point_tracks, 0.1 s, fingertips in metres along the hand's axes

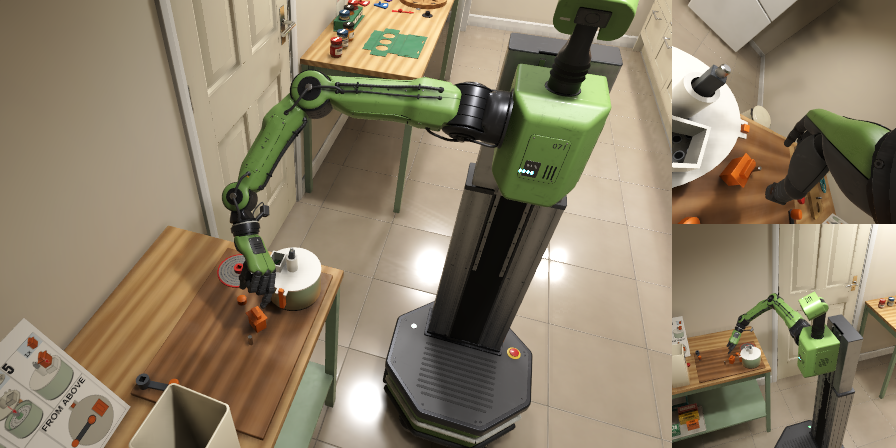R -190 160 1128, -28 89 35, 69 44 -58, 43, tips 15 7 124, 15 87 126, 6 44 74, -10 40 66. Base. Camera 1035, 2 -72 -69
0: (264.4, 246.9, 1.085)
1: (244.6, 285.3, 1.146)
2: (260.7, 299.7, 1.109)
3 thumb: (0.015, 0.007, 0.124)
4 index: (0.015, 0.087, 0.126)
5 middle: (0.006, 0.044, 0.074)
6 ring: (-0.010, 0.040, 0.066)
base: (0.000, 0.000, 0.000)

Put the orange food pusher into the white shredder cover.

0: (263.9, 254.1, 1.100)
1: (245.0, 292.1, 1.161)
2: (261.0, 306.1, 1.124)
5 middle: (0.006, 0.044, 0.075)
